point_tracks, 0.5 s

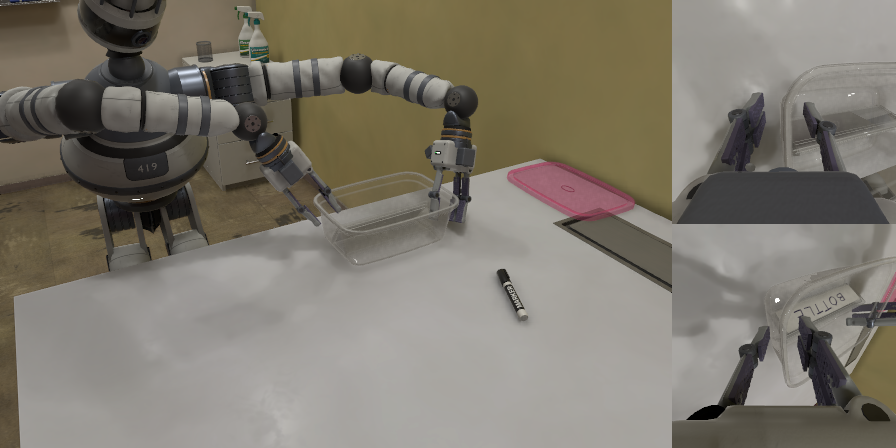R -28 -28 1110, 57 68 46, 77 -64 1, 37. L 231 -24 1169, -12 99 8, -86 -7 -50, 50. Camera 625, 0 -86 -51
0: (284.6, 165.2, 1.055)
1: (310.3, 218.1, 1.110)
2: (332.0, 199.9, 1.111)
10: (452.7, 154.7, 1.160)
11: (431.9, 210.3, 1.151)
12: (457.3, 212.9, 1.187)

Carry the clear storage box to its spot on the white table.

0: (284.2, 165.6, 1.055)
1: (306.8, 221.2, 1.110)
2: (335.5, 196.7, 1.111)
10: (452.5, 154.7, 1.159)
11: (431.7, 210.3, 1.151)
12: (457.2, 212.9, 1.186)
